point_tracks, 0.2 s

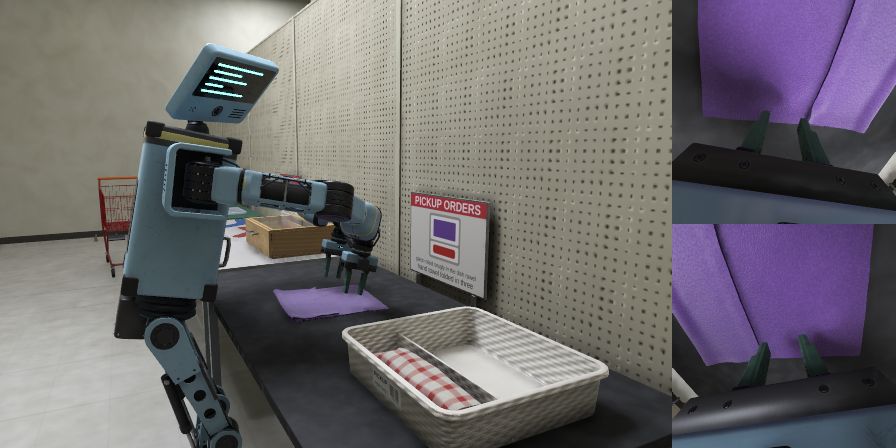R 56 216 1553, -20 98 7, 92 17 35, 41. L -13 184 1748, -20 98 6, -92 -16 -36, 40. Base. Camera 1319, -1 -99 -16
0: (359.7, 253.5, 1.545)
1: (343.6, 288.2, 1.542)
2: (360.5, 290.4, 1.564)
10: (337.9, 241.2, 1.741)
11: (323.8, 272.1, 1.738)
12: (338.9, 274.2, 1.759)
base: (0.000, 0.000, 0.000)

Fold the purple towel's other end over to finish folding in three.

0: (368.1, 252.0, 1.558)
1: (355.3, 287.7, 1.561)
2: (372.8, 287.9, 1.582)
10: (345.6, 239.9, 1.752)
11: (334.5, 271.7, 1.754)
12: (350.1, 272.1, 1.776)
